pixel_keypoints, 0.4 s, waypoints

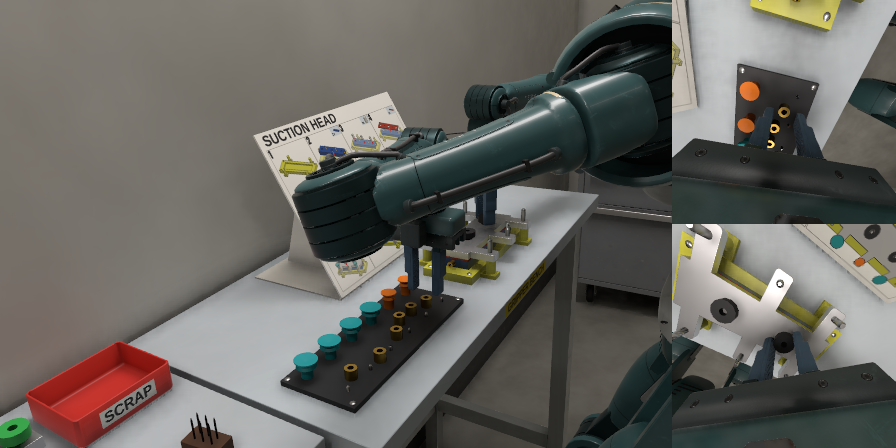R 278 -16 1138, 8 93 35, -16 -33 93, 26. L 136 90 929, 7 93 36, 82 15 -56, 30. Base. Camera 468, -8 -93 -35

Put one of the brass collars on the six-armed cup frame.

R647392500647488511647483489 L586477500 B500500500
